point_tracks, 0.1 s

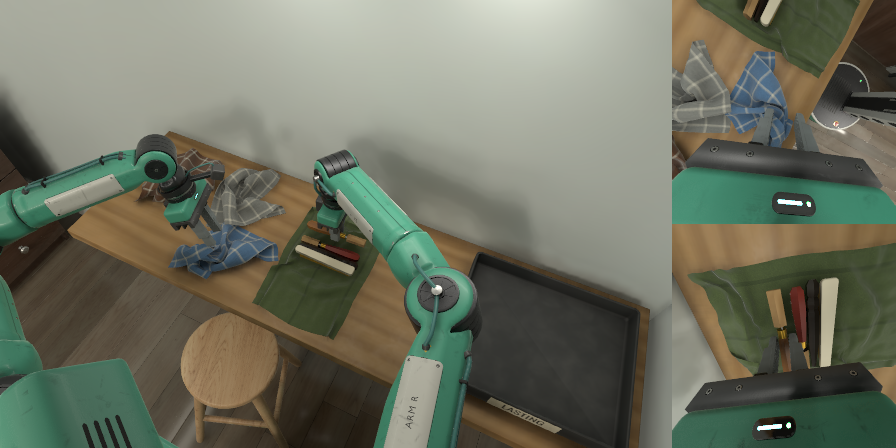R 3 19 1083, 1 60 80, -39 74 -55, 16. L -265 20 987, 31 68 67, -13 72 -68, 31. Base. Camera 927, 0 -60 -80
0: (336.1, 198.5, 0.986)
1: (339.3, 225.5, 1.092)
2: (333.4, 236.8, 1.073)
10: (181.2, 192.1, 0.907)
11: (207.5, 241.4, 0.970)
12: (214.8, 223.8, 1.005)
base: (0.000, 0.000, 0.000)

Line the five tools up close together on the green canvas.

0: (332.5, 201.7, 0.974)
1: (335.9, 229.4, 1.079)
2: (330.3, 239.5, 1.062)
10: (181.2, 192.0, 0.908)
11: (207.5, 241.4, 0.970)
12: (214.8, 223.8, 1.005)
